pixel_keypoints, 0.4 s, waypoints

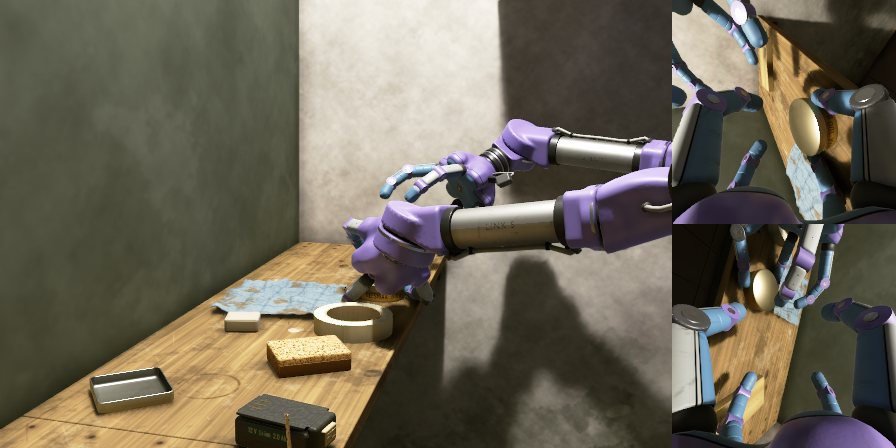R 147 -9 1330, -80 54 -24, -58 -65 48, 139, tips 0 -80 179, 79 0 179, 0 79 179, -79 0 179. L 82 72 1244, -8 22 97, 72 68 -10, 95, tips 0 63 178, 52 0 177, 0 -51 177, -64 -4 179. Camera 341, 1 -98 -17

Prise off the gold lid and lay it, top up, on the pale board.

R627436498613536500551451491t500500500i500500500m500500500r500500500 L556542500566589501526531499t500491499i497500500m500502500r514509498
